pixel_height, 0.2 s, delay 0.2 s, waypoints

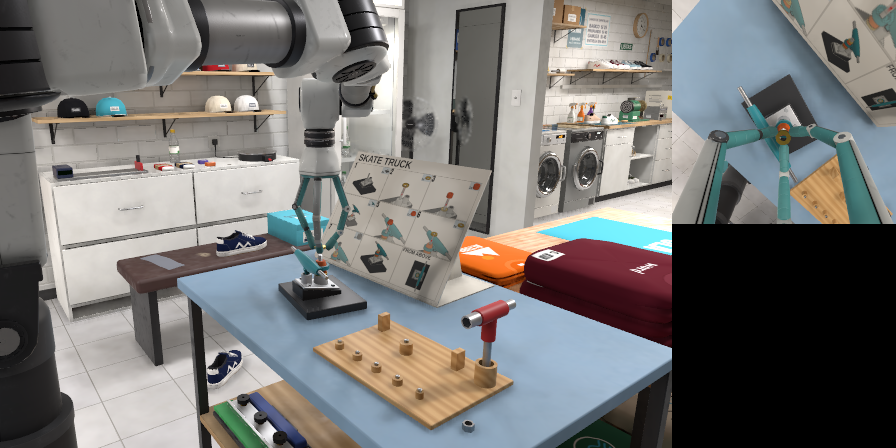R -32 317 1033, 0 100 0, 81 0 -58, 21, tips 0 -18 199, 14 8 199, -15 9 199. Base. Camera 437, 0 25 97, 100 0 0

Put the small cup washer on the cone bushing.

R321249110501500500486t500502500i497498499m503497500
